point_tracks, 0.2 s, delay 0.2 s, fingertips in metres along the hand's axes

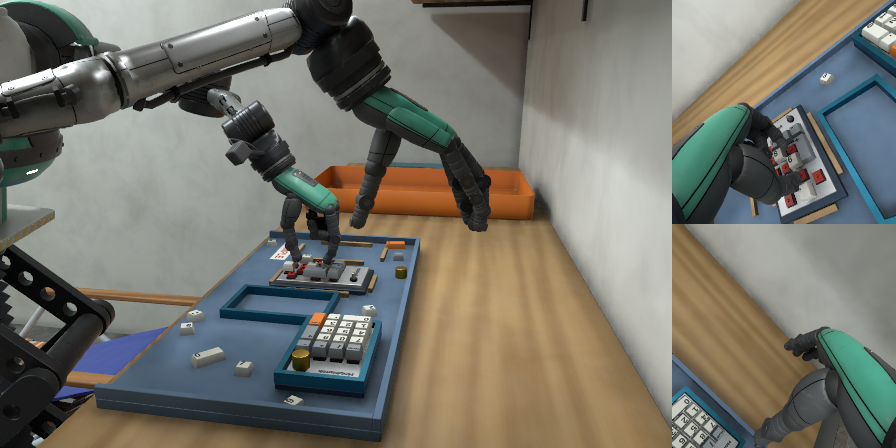R 82 -8 599, 0 96 27, 100 -2 4, 96, tips 15 -12 123, 21 106 124, 4 106 125, -13 107 122, -28 104 102. L -37 48 905, -2 96 27, -98 -7 17, 19, tips 15 -23 124, 15 -71 125, 6 -45 71, -10 -39 63, -21 -39 58. Base. Camera 347, -1 -96 -27
0: (418.3, 96.8, 0.567)
1: (358.5, 216.4, 0.596)
2: (470.0, 214.5, 0.602)
3 thumb: (0.015, -0.012, 0.123)
4 index: (0.021, 0.106, 0.124)
5 middle: (0.004, 0.106, 0.125)
6 ring: (-0.013, 0.107, 0.122)
7 little: (-0.028, 0.104, 0.102)
10: (311.7, 178.4, 0.872)
11: (298.7, 253.0, 0.908)
12: (323.4, 254.9, 0.902)
13 thumb: (0.015, -0.023, 0.124)
14 index: (0.015, -0.071, 0.125)
15 middle: (0.006, -0.045, 0.071)
16 ring: (-0.010, -0.039, 0.063)
17 little: (-0.021, -0.039, 0.058)
base: (0.000, 0.000, 0.000)

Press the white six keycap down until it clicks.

0: (418.1, 96.7, 0.567)
1: (358.3, 216.3, 0.597)
2: (469.8, 214.4, 0.602)
10: (306.9, 175.9, 0.875)
11: (288.8, 248.7, 0.912)
12: (310.7, 252.3, 0.907)
13 thumb: (0.015, -0.026, 0.124)
14 index: (0.015, -0.068, 0.126)
15 middle: (0.006, -0.045, 0.073)
16 ring: (-0.010, -0.040, 0.066)
17 little: (-0.021, -0.039, 0.060)
